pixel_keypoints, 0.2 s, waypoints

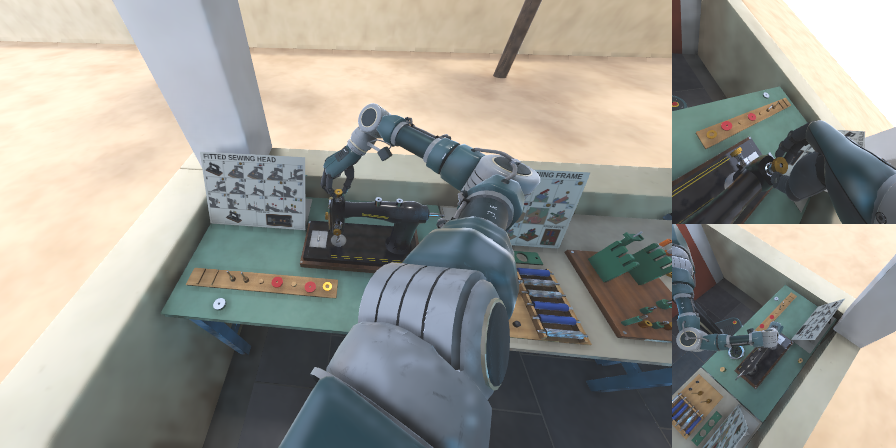R 8 -100 721, 0 63 77, -95 24 -20, 18, tips 15 29 124, 24 63 125, 6 63 124, -10 43 56, -22 42 51. Base. Head -57 50. Camera 797, 0 -64 -77

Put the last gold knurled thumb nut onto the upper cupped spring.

R502400501505451495498450507t502511497i499494499m500495498r500500500l501499501 B500500500 E502499
